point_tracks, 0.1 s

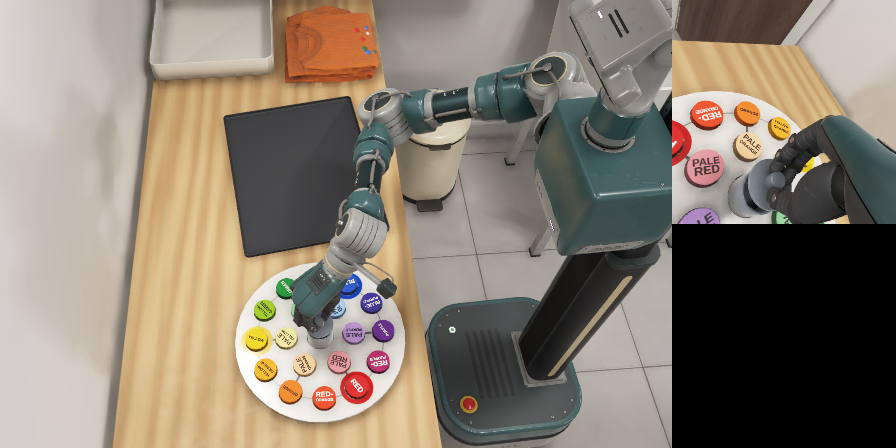R -33 182 1226, 1 54 84, -82 49 -31, 9, tips 15 34 124, 24 60 126, 6 56 125, -10 43 56, -22 42 51. Base. Camera 1232, -1 -54 -84
0: (315.8, 290.1, 1.125)
1: (324.1, 314.2, 1.230)
2: (311.5, 322.3, 1.222)
3: (0.015, 0.034, 0.124)
4: (0.024, 0.060, 0.126)
5: (0.006, 0.056, 0.125)
6: (-0.010, 0.043, 0.056)
7: (-0.022, 0.042, 0.051)
base: (0.000, 0.000, 0.000)

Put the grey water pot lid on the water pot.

0: (316.2, 292.5, 1.138)
1: (322.4, 317.2, 1.243)
2: (313.9, 322.8, 1.237)
3: (0.017, 0.045, 0.121)
4: (0.022, 0.051, 0.123)
5: (0.006, 0.054, 0.124)
